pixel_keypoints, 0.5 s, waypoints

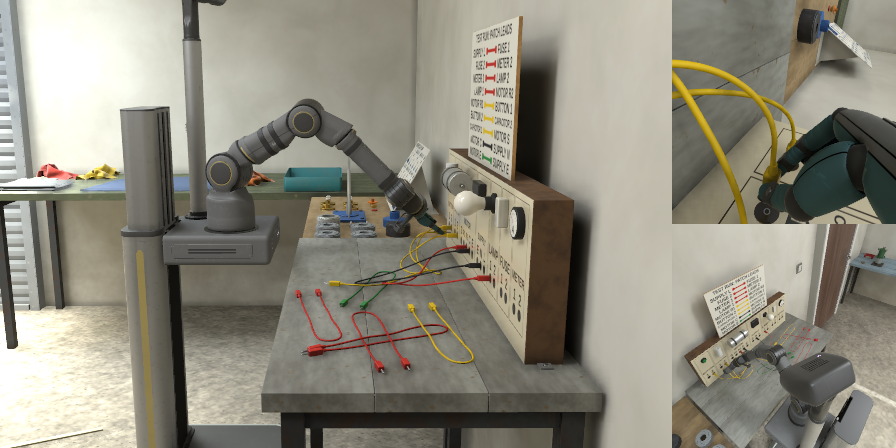R 296 19 1935, 77 60 20, -9 -21 97, 0, tips 13 30 104, 14 49 105, 4 34 54. Base. Camera 499, 0 -98 -21

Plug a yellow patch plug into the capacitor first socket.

R572471501604510500602507500t503517494i503484493m500500500 B500500500
